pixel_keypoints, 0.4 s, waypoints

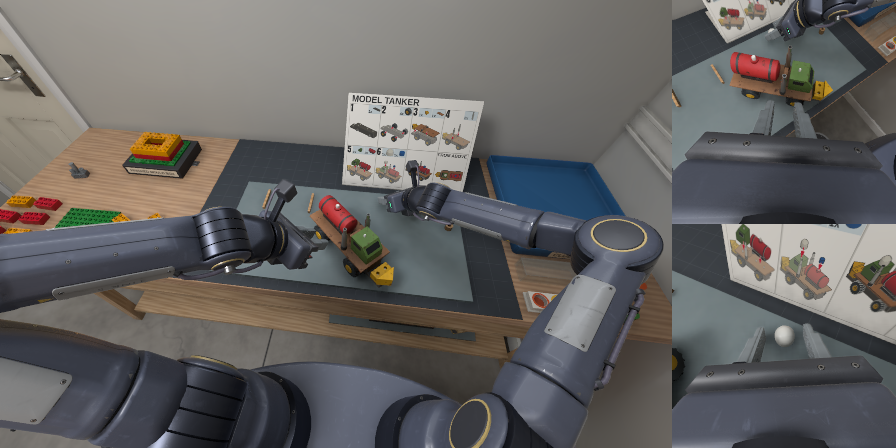R 167 -82 879, -29 -13 95, 92 -30 24, 54. L -41 30 580, 51 5 86, 70 57 -44, 27. Base. Camera 1502, 0 -61 -79

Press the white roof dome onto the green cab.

R573463505547462510558457499 L438521500 B500500500
